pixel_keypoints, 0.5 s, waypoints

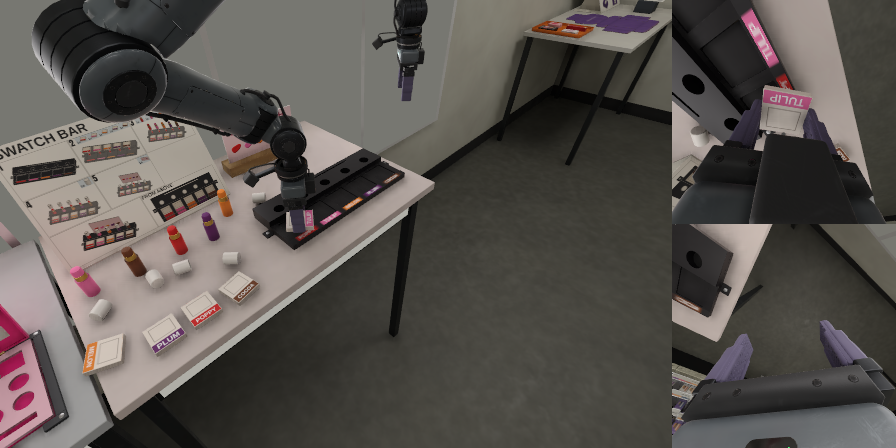R 210 -412 1063, 4 74 67, 3 -67 74, 94. L -88 -15 819, 4 74 67, 9 67 -74, 59. Base. Camera 598, -4 -74 -67

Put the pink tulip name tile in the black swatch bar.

R571236500569310501565289500 L474398558469472565486450540 B500500500
